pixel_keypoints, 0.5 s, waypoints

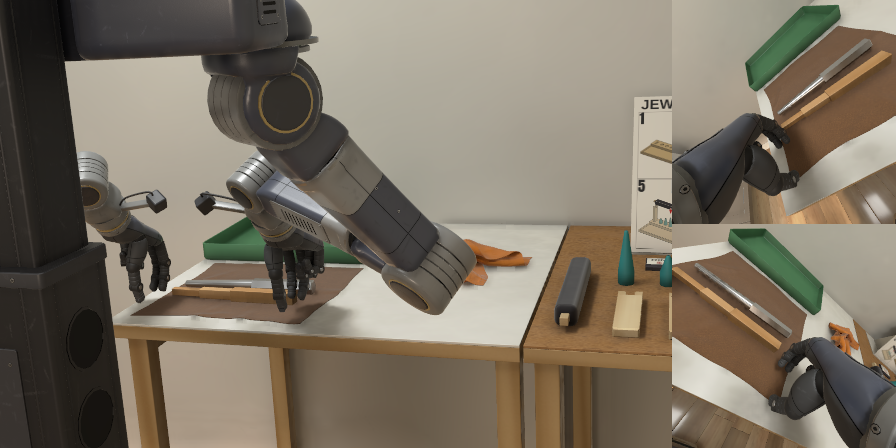R -73 114 1514, 6 97 23, 34 -24 91, 44, tips 15 17 124, 24 77 125, 7 76 126, -10 40 66, -21 39 59. L -310 107 1599, 7 97 24, -33 25 -91, 43, tips 15 -18 124, 24 -76 125, 6 -76 125, -10 -40 66, -21 -39 60. Base. Camera 1281, -7 -97 -24

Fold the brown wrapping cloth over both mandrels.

R448520504446640502462619505t500500500i500500500m500500500r500500499l500500500 L307513504306626504324608504t500500500i500501500m500500500r500500499l500500500 B500500500
